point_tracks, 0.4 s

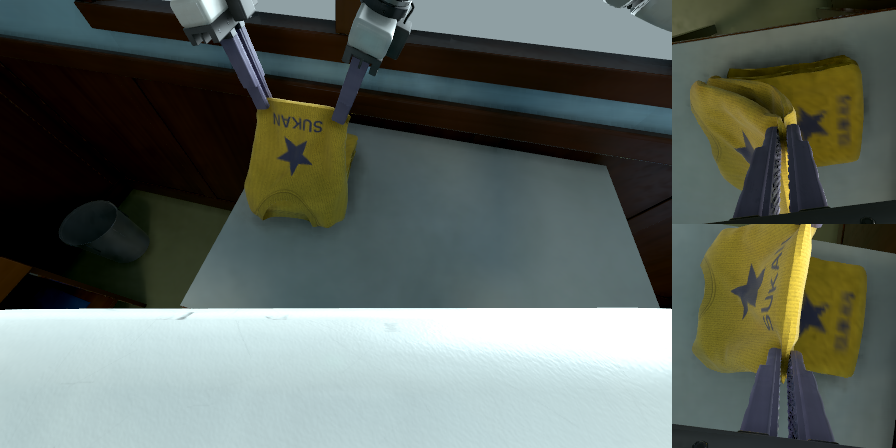R 9 -200 447, -29 42 86, 24 -84 48, 8. L -137 -233 465, 20 53 82, 25 -84 49, 8. Base. Head 0 60. Camera 1255, 0 -50 -87
0: (366.8, 41.7, 0.343)
1: (338.4, 116.4, 0.440)
2: (341.9, 106.7, 0.454)
10: (226.0, 20.8, 0.367)
11: (264.6, 93.7, 0.472)
12: (258.8, 102.5, 0.459)
base: (0.000, 0.000, 0.000)
head: (-0.002, 1.050)

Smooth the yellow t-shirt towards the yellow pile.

0: (368.1, 50.4, 0.375)
1: (341.8, 117.5, 0.474)
2: (345.1, 108.2, 0.487)
10: (238.8, 30.4, 0.398)
11: (272.7, 95.7, 0.504)
12: (267.5, 104.4, 0.492)
